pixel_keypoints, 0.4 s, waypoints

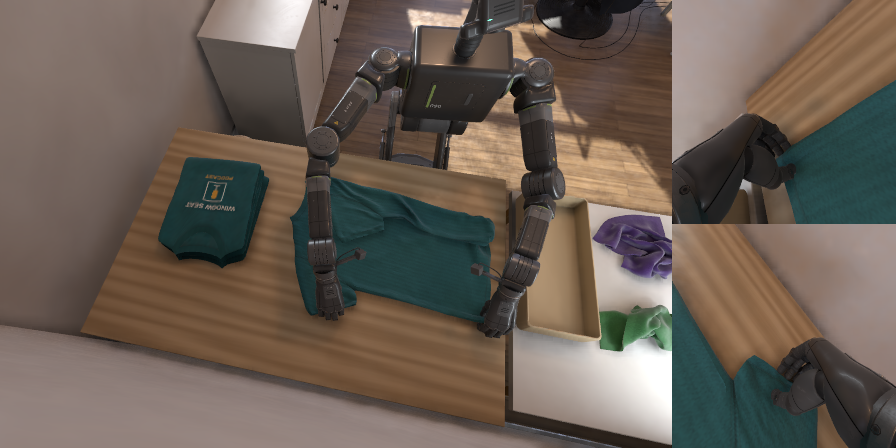R 0 242 1045, 1 40 91, 19 90 -40, 24, tips 15 27 124, 21 66 125, 4 65 126, -13 66 122, -28 68 109. L 435 284 1021, 2 40 91, 26 -88 39, 20, tips 14 -29 125, 21 -65 125, 4 -63 125, -12 -65 121, -28 -67 109. Base. Camera 1070, -1 -40 -92

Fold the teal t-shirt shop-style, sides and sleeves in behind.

R499603505498609502499623507t500507500i500492500m500490500r500490500l500491500 L661629504645633501644646507t501493500i500506500m500509500r500506500l500510500 B500500500
